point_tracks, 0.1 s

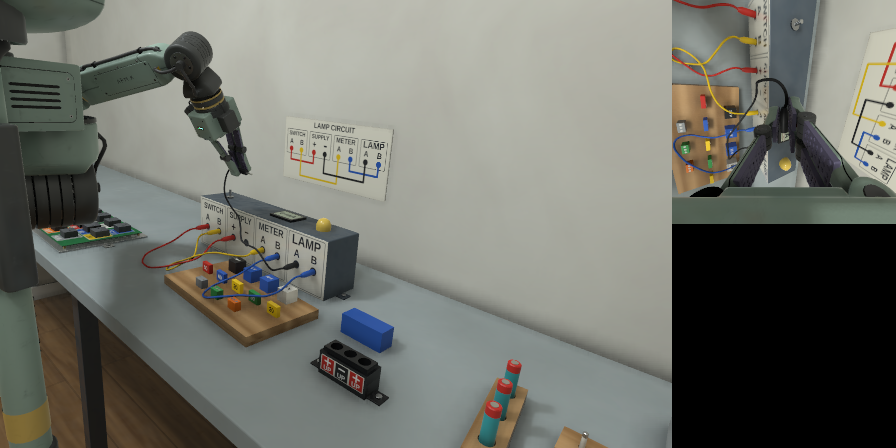R -218 -128 934, 20 72 66, 56 -64 53, 10. Base. Camera 392, 9 -96 -27
0: (214.9, 116.5, 0.854)
1: (231.4, 168.8, 0.926)
2: (240.7, 161.0, 0.942)
base: (0.000, 0.000, 0.000)

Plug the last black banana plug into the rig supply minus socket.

0: (196.8, 132.7, 0.880)
1: (211.4, 181.2, 0.956)
2: (217.5, 176.2, 0.968)
